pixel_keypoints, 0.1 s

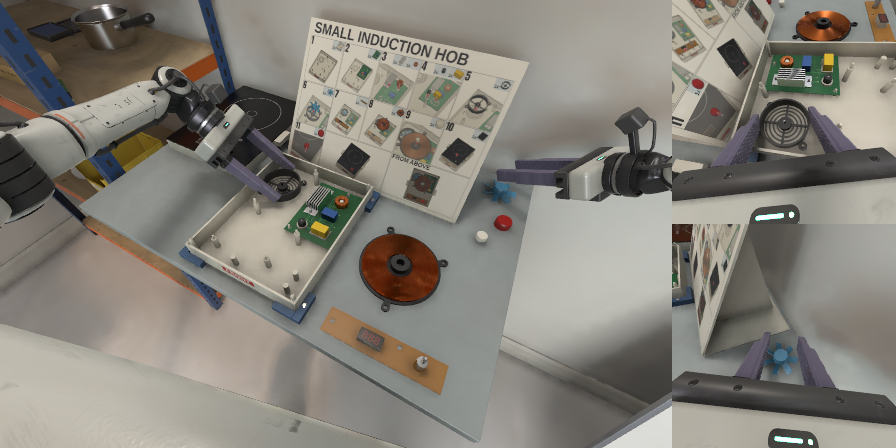R 367 -111 620, -42 -19 89, 86 -40 32, 46. L -120 -95 654, 70 57 44, -24 76 -60, 82. Base. Head 15 52. Camera 490, 0 -61 -79

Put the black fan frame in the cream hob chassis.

R740421500 L400382508437458512452416503 E501499
